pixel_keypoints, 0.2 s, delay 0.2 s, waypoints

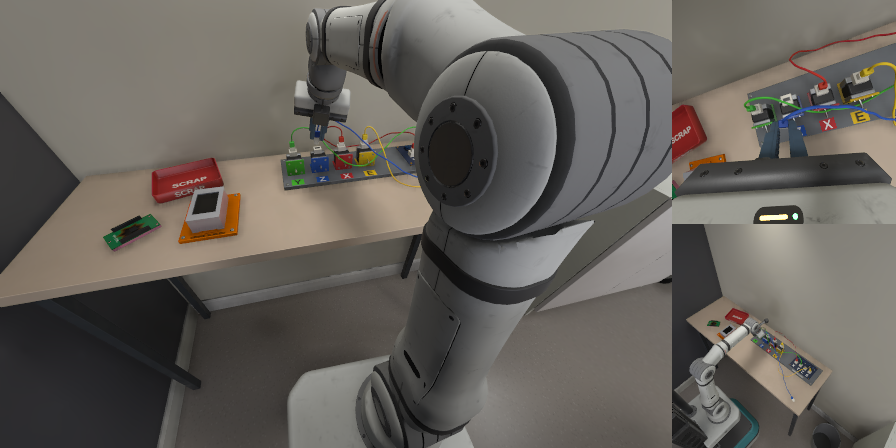R -46 -220 597, -17 34 92, 98 10 15, 12. Base. Head -10 45. Camera 400, 0 -71 -71

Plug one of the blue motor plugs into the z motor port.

R485315562477363560484363558 B500500500 E498500
